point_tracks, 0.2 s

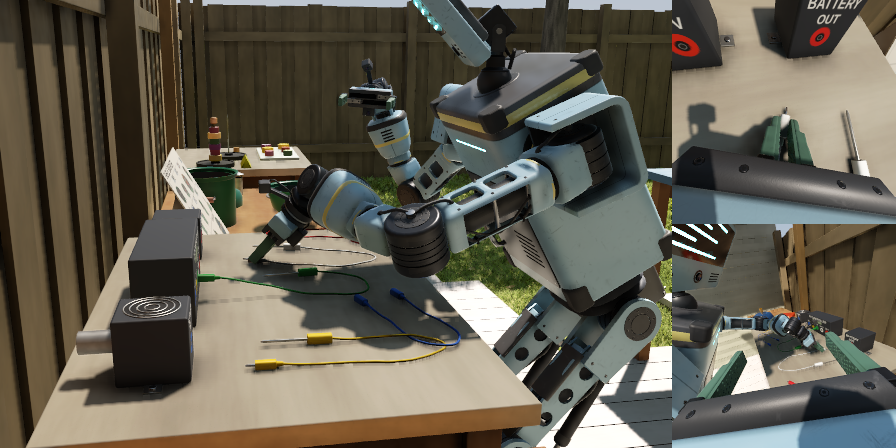R 72 -303 1696, -19 31 -93, -98 -11 17, 110. L -165 67 1418, -64 68 35, 26 -23 94, 12. Base. Camera 1281, 0 -97 -25
0: (370.6, 96.0, 1.807)
1: (389.5, 104.4, 1.685)
2: (338.4, 100.4, 1.706)
10: (291.8, 215.6, 1.376)
11: (259.1, 252.7, 1.433)
12: (253.6, 256.9, 1.403)
base: (0.000, 0.000, 0.000)

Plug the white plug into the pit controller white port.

0: (370.5, 96.0, 1.807)
1: (389.5, 104.3, 1.685)
2: (338.3, 100.3, 1.706)
10: (290.5, 204.9, 1.367)
11: (256.7, 243.5, 1.418)
12: (253.1, 246.0, 1.399)
